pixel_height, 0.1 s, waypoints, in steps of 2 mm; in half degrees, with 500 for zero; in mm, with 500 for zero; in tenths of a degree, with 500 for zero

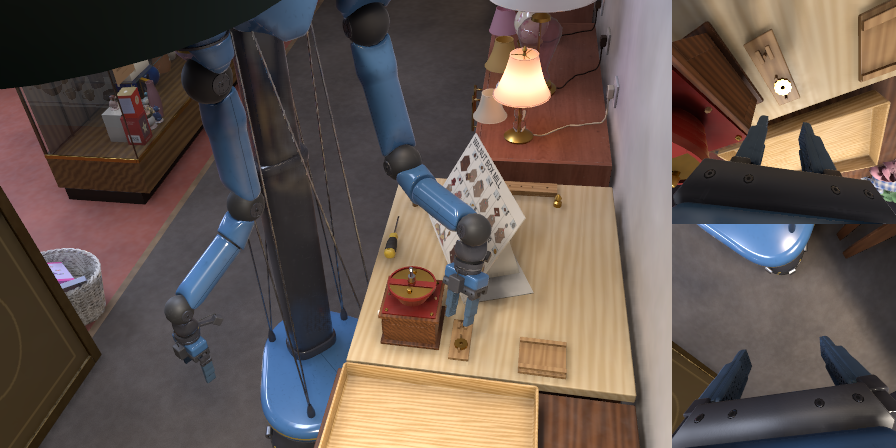R -525 1409 1221, 0 100 0, 71 0 -71, 94. L 174 1190 1135, -17 95 -27, 66 -9 -74, 43. Base. Camera 2111, -6 61 79, 99 10 0

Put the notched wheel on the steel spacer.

R198366351 L459327439509506502500 B500500500
